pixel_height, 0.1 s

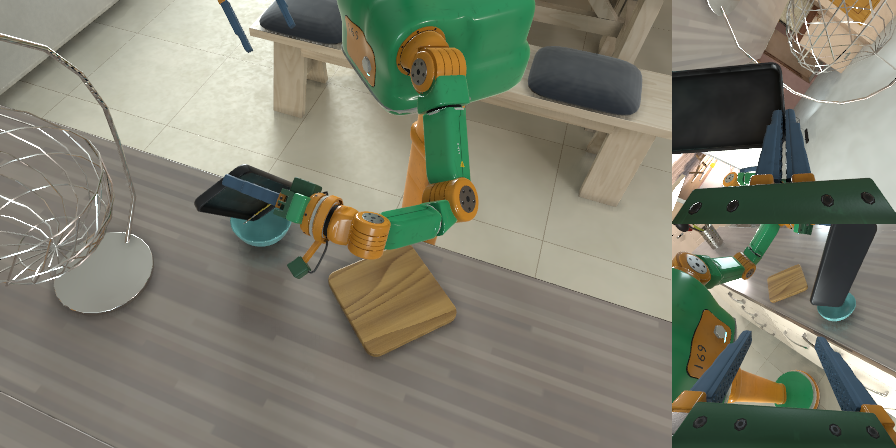R -126 546 858, 44 58 -68, -88 41 -22, 80. L -157 589 526, -89 4 46, -31 -80 -52, 3. Camera 829, 0 80 60, 100 0 0

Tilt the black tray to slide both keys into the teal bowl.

R267032283500500500500 L236188236505500503497
